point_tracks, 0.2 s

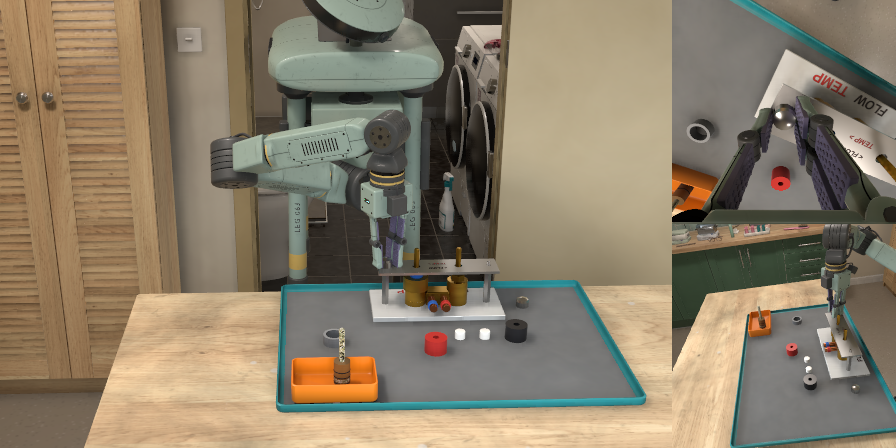R 94 61 1850, 1 92 39, 88 -19 44, 23. Base. Camera 879, 0 -92 -38
0: (385.7, 196.2, 1.803)
1: (375.2, 257.7, 1.840)
2: (394.6, 253.1, 1.859)
base: (0.000, 0.000, 0.000)

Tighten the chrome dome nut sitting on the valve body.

0: (385.8, 196.1, 1.805)
1: (380.0, 256.2, 1.847)
2: (390.0, 254.9, 1.852)
